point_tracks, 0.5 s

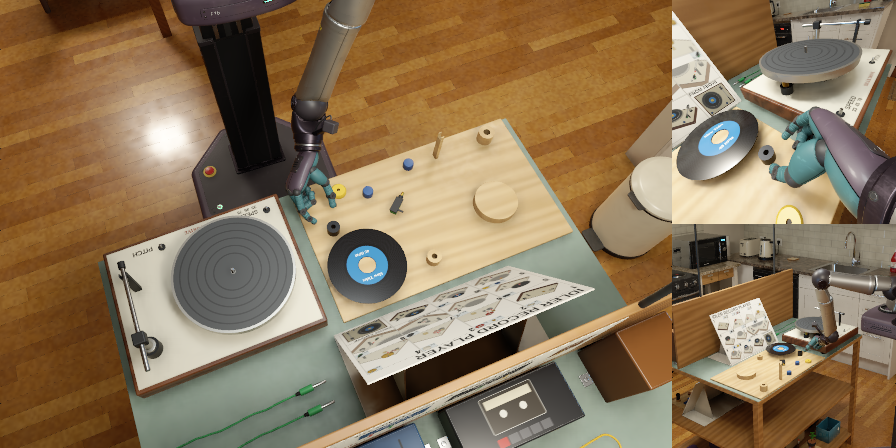R -31 -29 1232, 49 76 42, -73 63 -29, 27, tips 15 18 124, 15 76 125, 7 44 74, -10 40 66, -22 39 59. Base. Camera 1161, 0 -42 -91
0: (293.1, 166.9, 1.182)
1: (328.7, 203.6, 1.239)
2: (313.3, 216.5, 1.226)
3: (0.015, 0.018, 0.124)
4: (0.015, 0.076, 0.125)
5: (0.007, 0.044, 0.074)
6: (-0.010, 0.040, 0.066)
7: (-0.022, 0.039, 0.059)
base: (0.000, 0.000, 0.000)

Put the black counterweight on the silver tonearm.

0: (300.8, 179.8, 1.194)
1: (335.8, 215.3, 1.251)
2: (320.8, 228.4, 1.238)
4: (0.015, 0.075, 0.125)
7: (-0.021, 0.039, 0.059)
